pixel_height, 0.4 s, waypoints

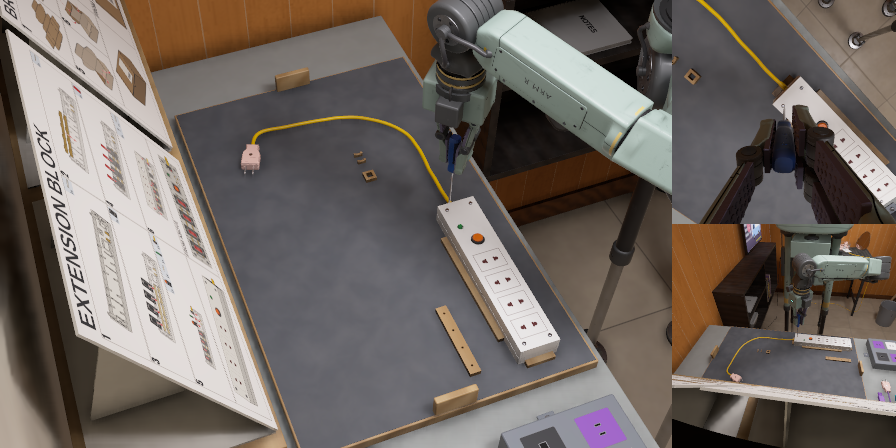R 144 955 940, 2 100 5, 90 0 -43, 14. Base. Camera 1124, -2 76 65, 100 2 0

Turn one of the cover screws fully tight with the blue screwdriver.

R461147174501401500492 B500500500
